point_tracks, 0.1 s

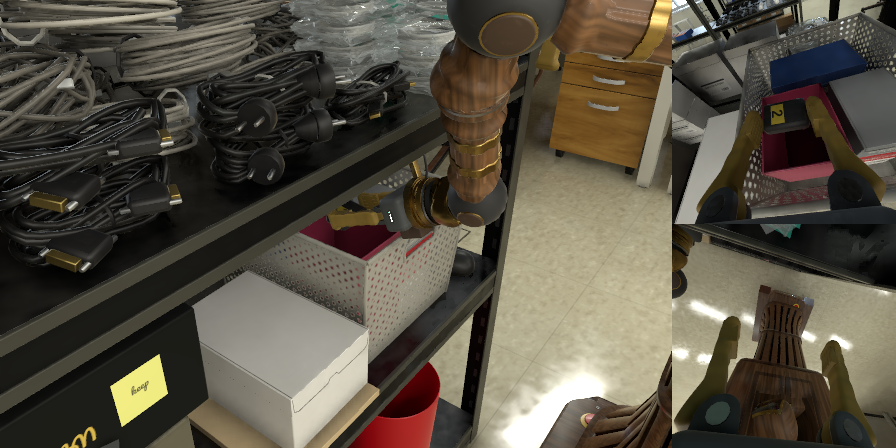R 315 -238 810, 1 86 51, 63 -40 67, 100. L 27 -21 867, -70 6 71, 64 -39 66, 55. Camera 662, -1 -86 -51
0: (579.8, -44.0, 0.749)
1: (545.9, 60.2, 0.770)
2: (577.9, 42.2, 0.850)
10: (417.8, 202.2, 0.782)
11: (368.0, 199.9, 0.892)
12: (336.9, 218.9, 0.843)

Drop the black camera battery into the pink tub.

0: (580.0, -44.1, 0.749)
1: (546.0, 60.1, 0.770)
2: (578.0, 42.2, 0.850)
10: (411.4, 197.2, 0.796)
11: (364.2, 201.5, 0.906)
12: (336.9, 217.9, 0.863)
